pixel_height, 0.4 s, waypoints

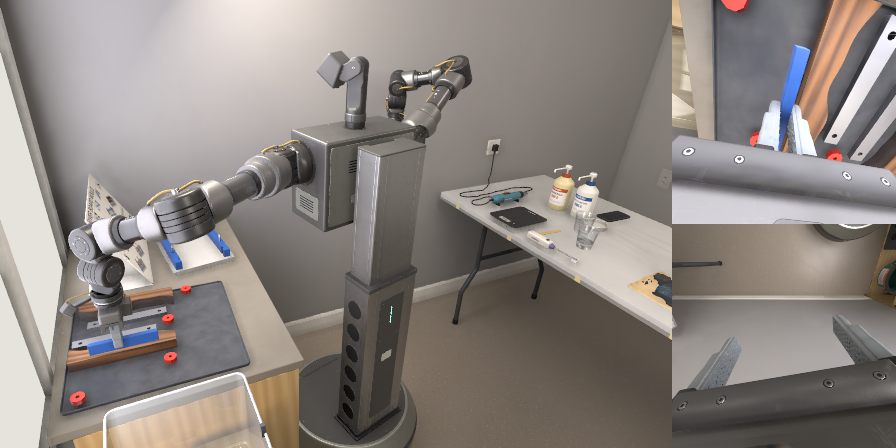R 268 569 1876, 0 100 0, -78 0 -62, 110. L -516 776 851, 0 100 0, -41 0 91, 11. Base. Camera 869, 2 45 89, 100 -4 0

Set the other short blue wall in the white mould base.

R392147299 L144298112500494500489 B500500500
